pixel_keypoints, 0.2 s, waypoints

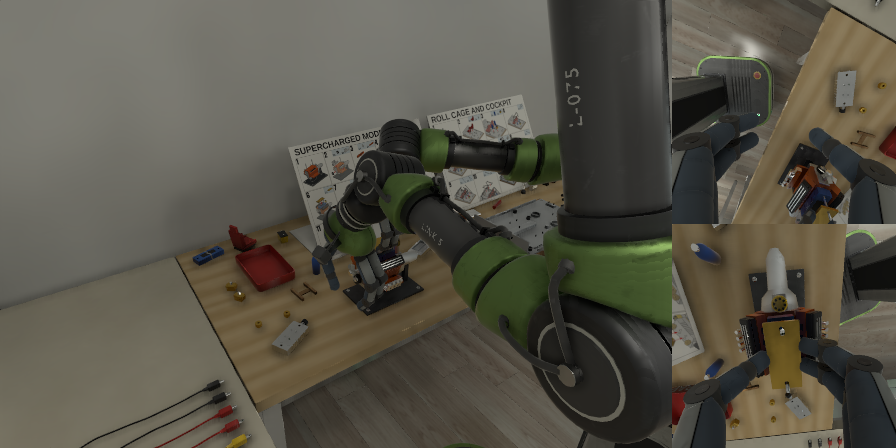R 88 36 937, 6 88 46, 52 37 -77, 27, tips 0 -22 145, 12 22 146, -12 22 146. L 24 113 748, 3 87 50, -76 -30 57, 51, tips 0 35 145, 12 -33 147, -12 -34 147. Base. Camera 1421, -3 -87 -50

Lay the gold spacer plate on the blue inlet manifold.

R539456509535528502545537515t500527488i500474489m500474489 L512507500498587498529609502t500500500i500500500m500500500 B500500500
